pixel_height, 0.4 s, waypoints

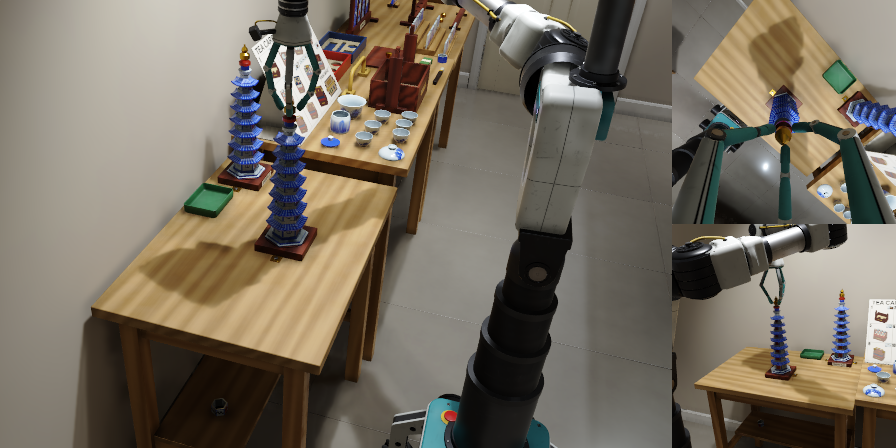R -60 623 1375, 0 100 0, 4 0 100, 31, tips 0 -22 199, 20 9 199, -18 13 199. Base. Camera 979, 3 55 83, 100 -6 0

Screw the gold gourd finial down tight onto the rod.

R301084415500500500525t500486500i511509500m486506500 B500500500
